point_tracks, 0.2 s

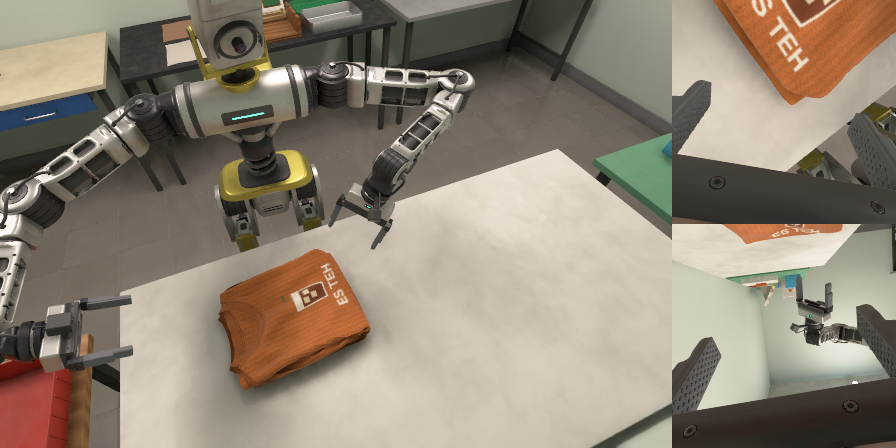R -407 194 686, 88 -8 46, -40 -63 66, 110. L 44 22 898, -35 70 62, -89 -46 3, 110. Base. Camera 912, -4 -63 -78
0: (45.7, 337.5, 0.631)
1: (124.4, 352.9, 0.643)
2: (123.8, 297.6, 0.729)
10: (372.0, 196.3, 0.824)
11: (329.6, 219.9, 0.900)
12: (375.3, 243.8, 0.897)
base: (0.000, 0.000, 0.000)

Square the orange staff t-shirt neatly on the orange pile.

0: (45.7, 337.6, 0.631)
1: (124.4, 353.1, 0.643)
2: (123.8, 297.6, 0.729)
10: (370.0, 191.4, 0.804)
11: (330.7, 215.5, 0.893)
12: (376.0, 241.5, 0.872)
